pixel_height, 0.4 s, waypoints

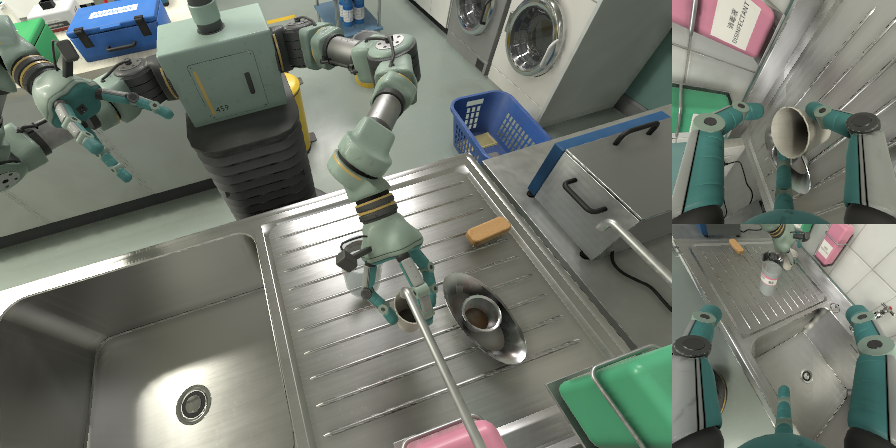R -375 336 411, 73 54 -42, -57 13 -81, 142, tips 0 -82 147, 71 41 147, -71 41 147. L 78 480 166, 31 59 -75, -91 41 -5, 55, tips 0 36 146, 30 -17 146, -32 -19 146. Camera 626, -7 82 57, 100 9 0

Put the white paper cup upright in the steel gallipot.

R129144290500500500500 L501296128501492500485t500497499i500500500m503503500
